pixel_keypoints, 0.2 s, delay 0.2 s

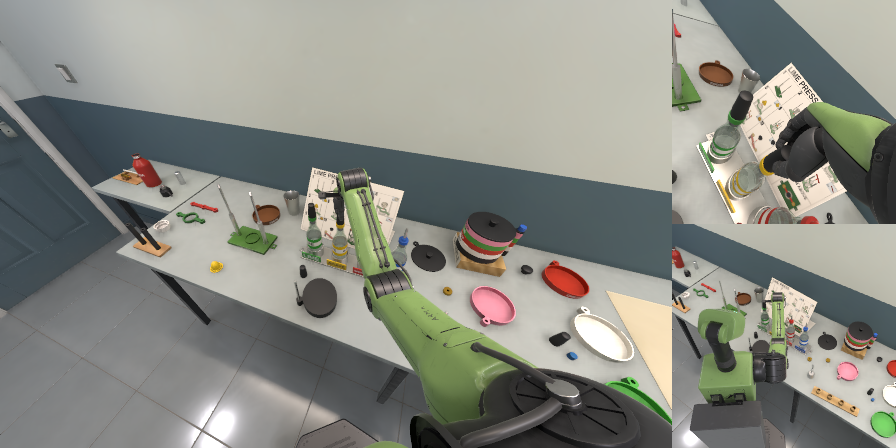R 14 -37 789, 0 73 69, -13 -68 72, 19, tips 15 29 124, 24 62 125, 6 63 125, -10 43 56. Base. Camera 783, 0 -73 -69

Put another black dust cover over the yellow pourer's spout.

R504431478504482475502469485t500494500i500506500m500505500r500500500 B500500500
